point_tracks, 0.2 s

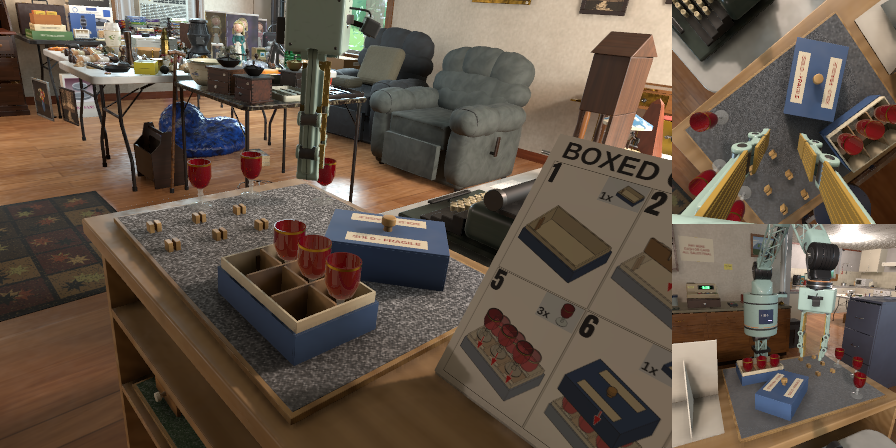R -39 -105 773, -8 92 39, -10 38 -92, 56. Base. Camera 1169, 7 -91 -40
0: (315.4, 80.3, 0.726)
1: (313.9, 151.8, 0.808)
2: (306.7, 163.9, 0.738)
base: (0.000, 0.000, 0.000)

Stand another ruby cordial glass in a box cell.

0: (320.9, 77.9, 0.780)
1: (318.9, 144.7, 0.863)
2: (314.6, 156.1, 0.793)
